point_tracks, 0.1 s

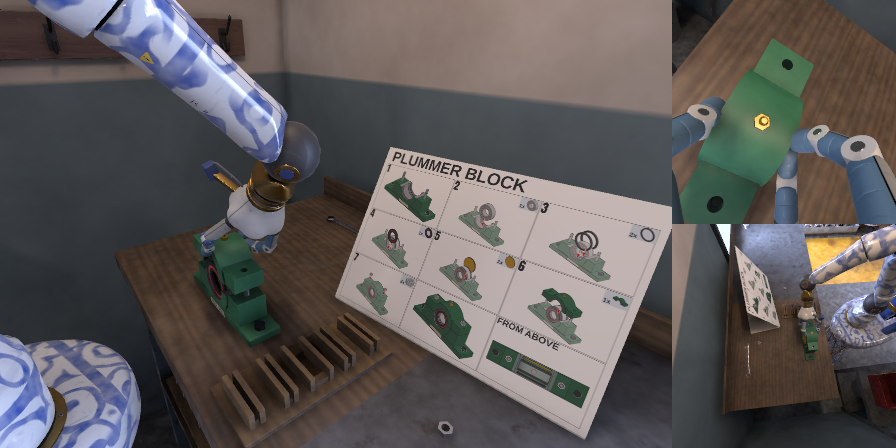R -166 27 661, -44 46 77, 77 -26 59, 39, tips 0 -59 146, 7 9 142, -9 8 143. Base. Camera 1292, 1 -90 -43
0: (259.1, 204.5, 0.569)
1: (223.5, 243.7, 0.644)
2: (254.6, 234.2, 0.679)
3: (0.000, -0.059, 0.146)
4: (0.007, 0.009, 0.142)
5: (-0.009, 0.008, 0.143)
base: (0.000, 0.000, 0.000)

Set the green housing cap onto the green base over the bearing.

0: (259.1, 208.0, 0.571)
1: (227.4, 245.3, 0.651)
2: (250.6, 238.3, 0.677)
3: (0.000, -0.024, 0.140)
4: (0.010, -0.011, 0.137)
5: (-0.006, -0.013, 0.134)
